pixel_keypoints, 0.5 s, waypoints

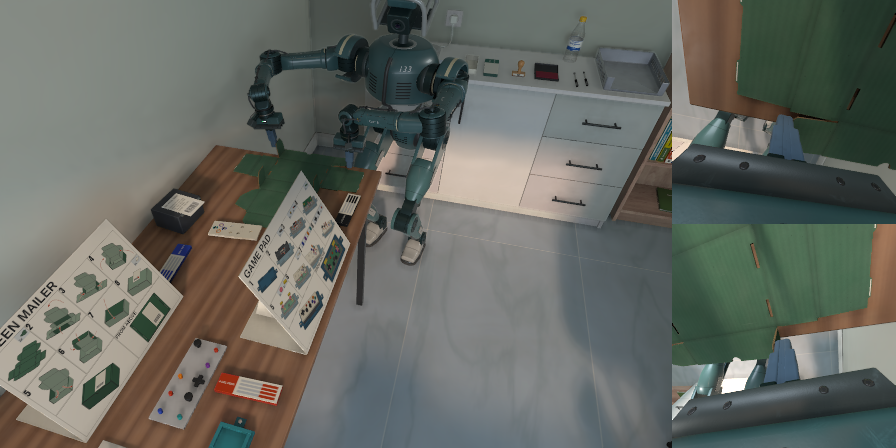R -238 -311 1794, 16 75 64, -95 -6 31, 0. L 52 -227 1764, 2 73 68, -96 -17 22, 0. Base. Camera 1048, -1 -73 -68

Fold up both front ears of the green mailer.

R437352512451390507446391508 L512369500508409501515410500 B500500500
